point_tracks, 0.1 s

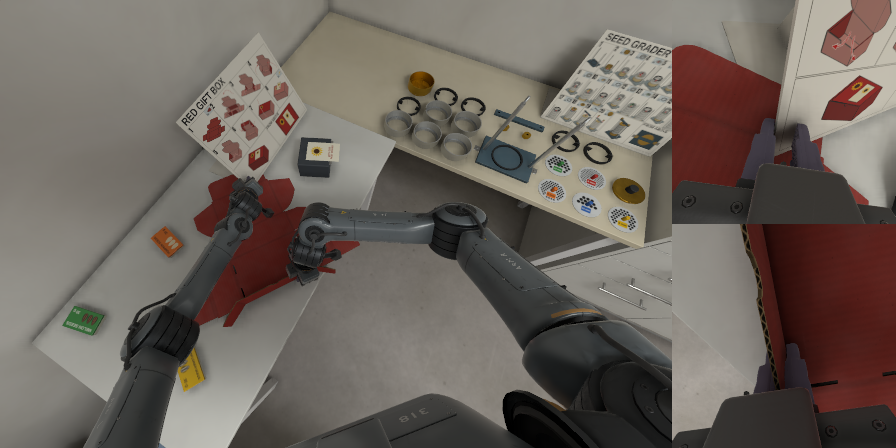R -110 158 774, -22 46 86, -45 -83 33, 7. L -312 -143 881, -28 -47 84, 81 -59 -5, 21. Base. Camera 808, 0 -36 -93
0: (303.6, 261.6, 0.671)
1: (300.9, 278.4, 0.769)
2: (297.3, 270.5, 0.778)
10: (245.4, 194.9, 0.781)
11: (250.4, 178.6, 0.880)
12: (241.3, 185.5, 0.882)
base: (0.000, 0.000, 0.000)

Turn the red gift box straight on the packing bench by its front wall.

0: (304.4, 262.4, 0.671)
1: (301.3, 278.6, 0.770)
2: (298.6, 272.8, 0.777)
10: (245.5, 194.8, 0.784)
11: (250.3, 179.0, 0.884)
12: (241.5, 185.7, 0.886)
